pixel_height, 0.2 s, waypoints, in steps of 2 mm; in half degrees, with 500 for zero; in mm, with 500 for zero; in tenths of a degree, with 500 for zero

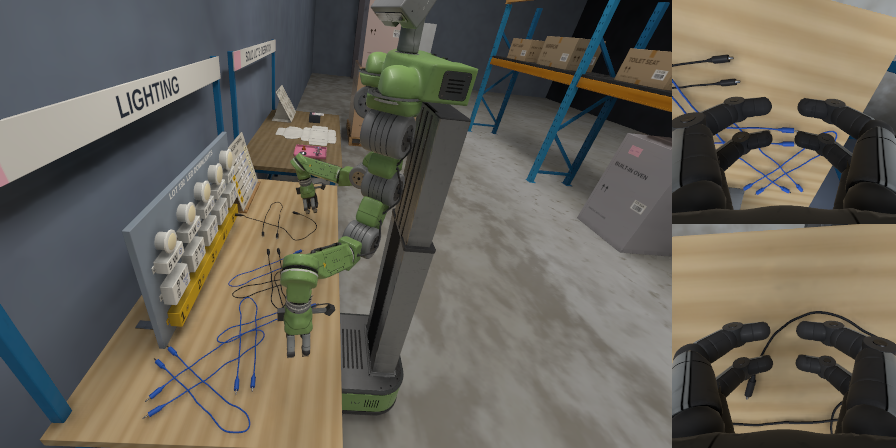R -36 792 1348, 28 96 0, -2 1 -100, 22, tips 19 -19 130, 18 19 131, -18 19 130, -18 -19 131. L -33 718 526, 0 100 1, 18 1 -98, 22, tips 18 19 130, 18 -19 131, -18 -19 131, -18 19 131. Base. Camera 1636, 5 54 84, 100 -10 0

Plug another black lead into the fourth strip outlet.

R297208424498463506499t500500500i500500500m500501500r500500500 L296343459500500500501t500500500i500499500m500499500r500501500 B499500500
